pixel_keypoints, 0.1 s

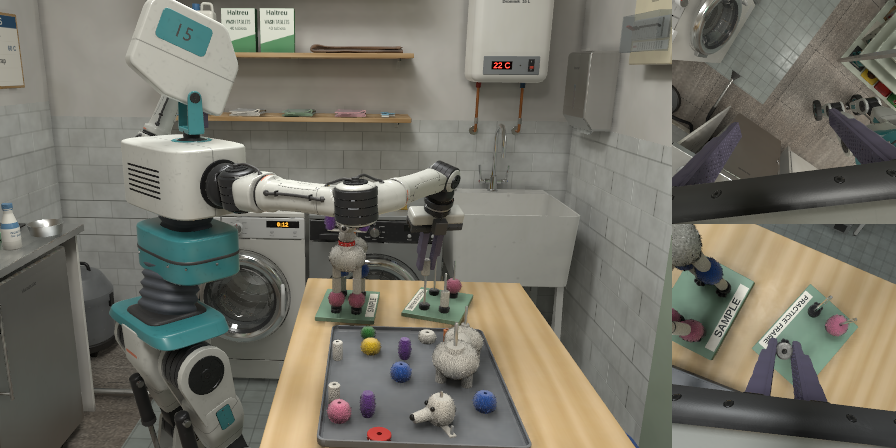R 230 102 1514, -7 82 57, 98 -4 19, 21. L -486 -346 2020, -1 97 26, 68 19 -71, 128. Base. Camera 621, 1 -97 -25

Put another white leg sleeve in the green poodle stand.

R596516504582573505594571504 L356294500 B500500500
